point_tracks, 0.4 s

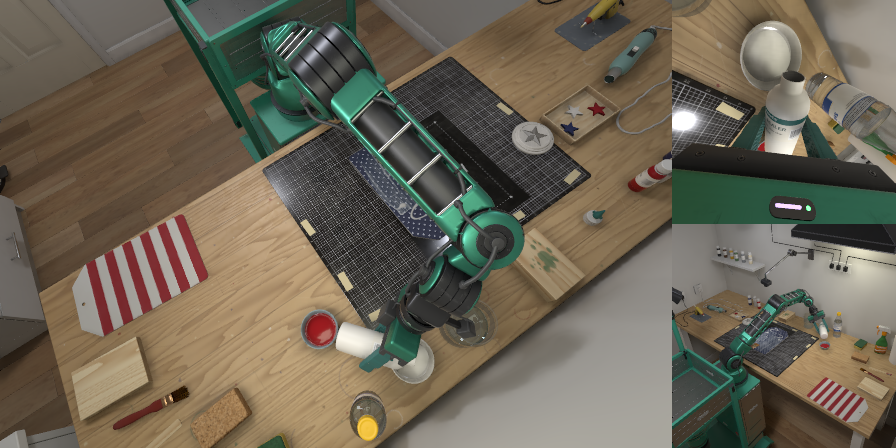R 74 260 665, -34 62 71, -36 60 -71, 57. Camera 775, -9 -37 -92
0: (398.6, 326.4, 0.580)
1: (376.1, 333.8, 0.692)
2: (365.3, 367.0, 0.637)

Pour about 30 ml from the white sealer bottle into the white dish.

0: (398.6, 326.3, 0.580)
1: (375.7, 334.5, 0.690)
2: (365.6, 365.9, 0.639)
